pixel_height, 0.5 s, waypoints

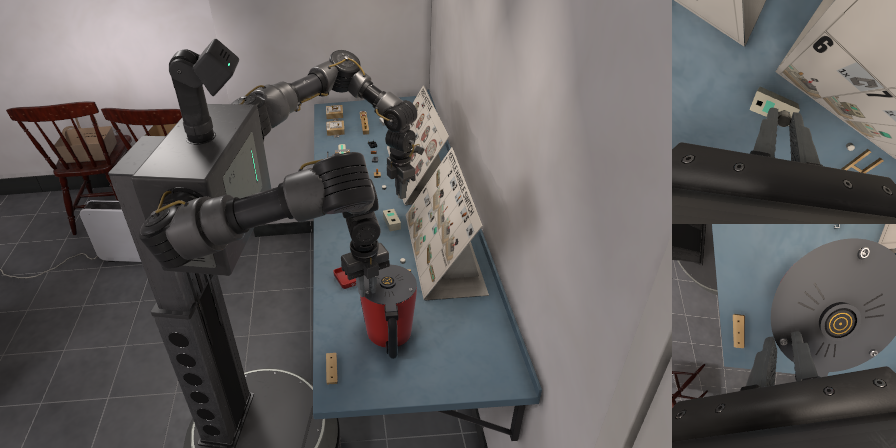R 3 1022 1056, 0 100 0, 92 0 39, 19. L 137 1096 1585, 0 100 0, 41 0 -91, 16. Base. Camera 1219, -5 61 79, 100 7 0

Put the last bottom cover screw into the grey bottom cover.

R366289196500420500500 L400192123500500500493 B500500500
